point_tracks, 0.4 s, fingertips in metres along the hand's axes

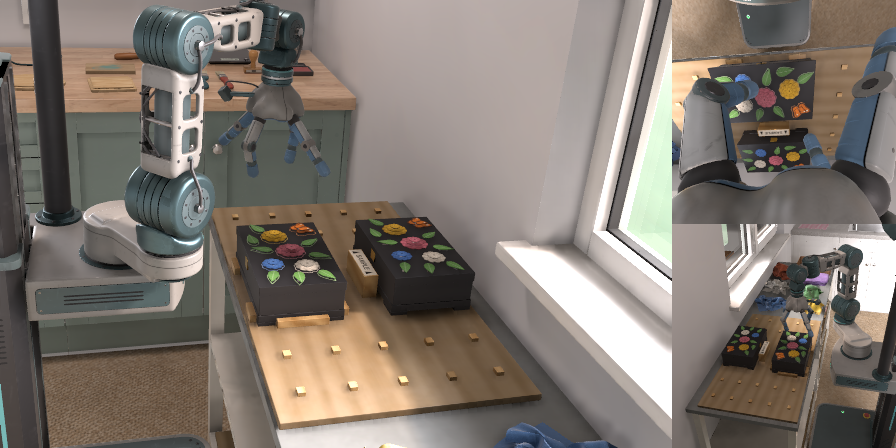R -126 -122 1612, -9 92 39, 55 -28 78, 94, tips 0 -56 158, 124 0 138, 0 57 158, -124 0 138. Base. Camera 837, 7 -91 -42
0: (274.6, 101.6, 1.565)
1: (252.6, 167.7, 1.567)
2: (288.4, 154.7, 1.657)
3 thumb: (0.000, -0.056, 0.158)
4 index: (0.124, 0.000, 0.138)
5 middle: (0.000, 0.057, 0.158)
6 ring: (-0.124, 0.000, 0.138)
base: (0.000, 0.000, 0.000)

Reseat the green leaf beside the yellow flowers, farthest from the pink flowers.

0: (275.2, 99.4, 1.564)
1: (253.1, 165.6, 1.565)
2: (289.0, 152.9, 1.655)
3 thumb: (0.000, -0.057, 0.158)
